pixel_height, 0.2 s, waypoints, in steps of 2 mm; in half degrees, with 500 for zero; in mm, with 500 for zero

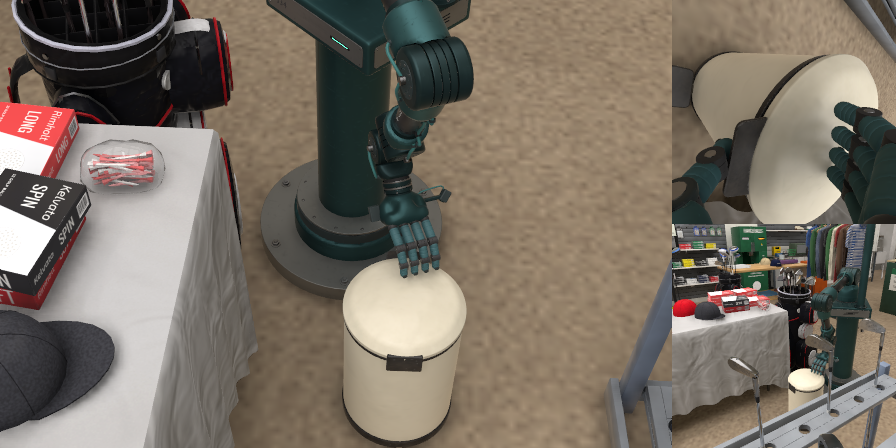R 155 1509 1240, 19 79 -58, 24 -61 -75, 86, tips 0 -53 144, 35 50 147, 12 50 147, -12 50 147, -35 50 147. Camera 1885, 0 75 66, 100 0 0

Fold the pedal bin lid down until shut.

R410260187501502500498t500503500i500500500m500500500r500500500l500500500
